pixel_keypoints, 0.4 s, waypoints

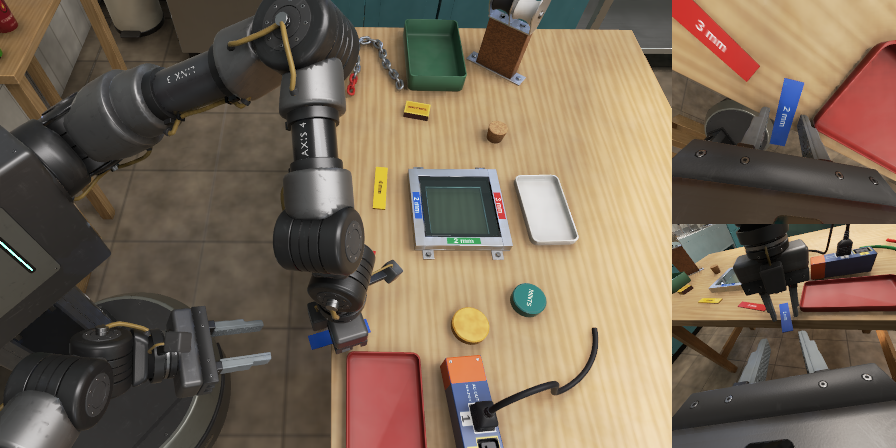R -116 174 718, 86 0 51, 30 81 -51, 41. L 5 173 782, -1 53 85, 30 81 -50, 40. Camera 767, 1 -53 -85

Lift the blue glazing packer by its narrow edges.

R340692502418648502427705502 L504610487509684487496627490
